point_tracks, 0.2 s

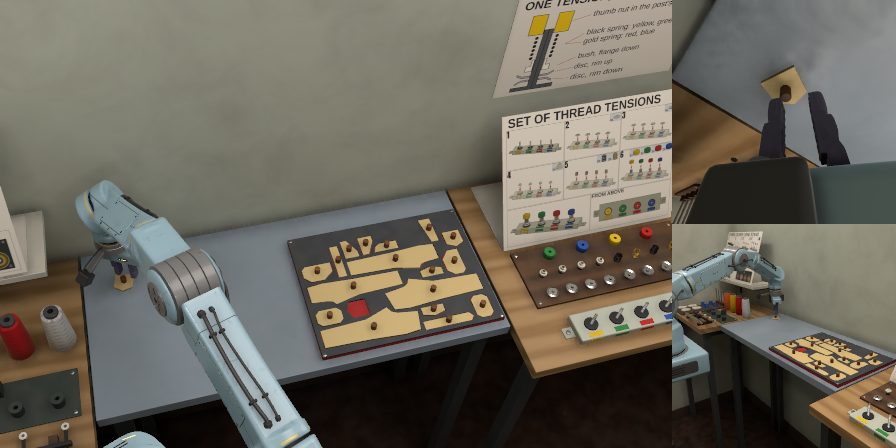R -435 91 1570, -5 63 78, 97 20 -10, 21. Base. Camera 1343, 5 -63 -78
0: (109.8, 231.5, 1.477)
1: (110.5, 266.0, 1.572)
2: (129.9, 270.3, 1.568)
base: (0.000, 0.000, 0.000)

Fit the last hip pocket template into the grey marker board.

0: (105.8, 232.5, 1.478)
1: (106.4, 267.0, 1.574)
2: (125.9, 271.3, 1.570)
